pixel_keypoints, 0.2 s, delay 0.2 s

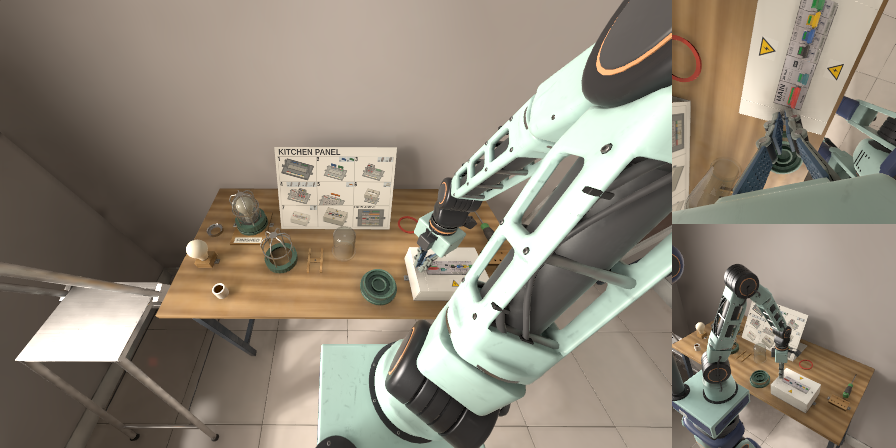R 255 120 670, 2 64 77, 52 65 -55, 7. Base. Head 0 50. Camera 687, 0 -64 -77

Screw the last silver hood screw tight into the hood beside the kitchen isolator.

R595523502580549510586567492 B500500500
